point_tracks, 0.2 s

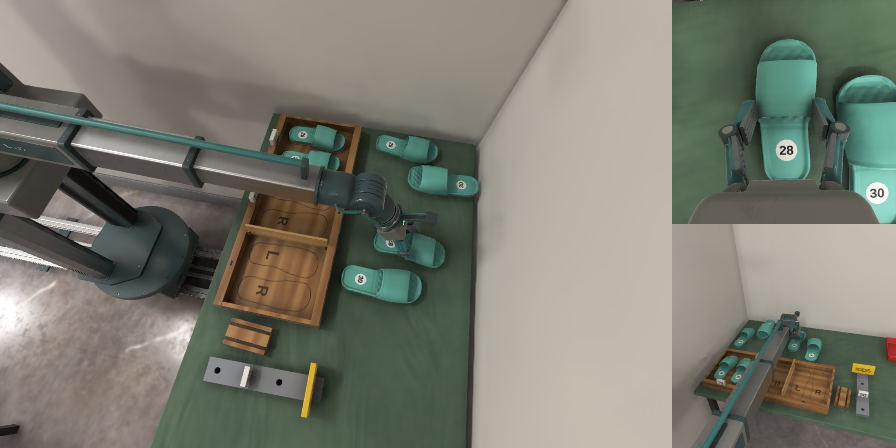R 191 47 828, 55 46 70, -23 88 -40, 63. Base. Camera 810, 0 -42 -91
0: (390.1, 219.4, 0.745)
1: (413.1, 227.2, 0.845)
2: (408.5, 257.1, 0.811)
base: (0.000, 0.000, 0.000)

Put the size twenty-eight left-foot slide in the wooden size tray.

0: (390.2, 219.4, 0.745)
1: (412.8, 229.0, 0.843)
2: (408.8, 255.1, 0.814)
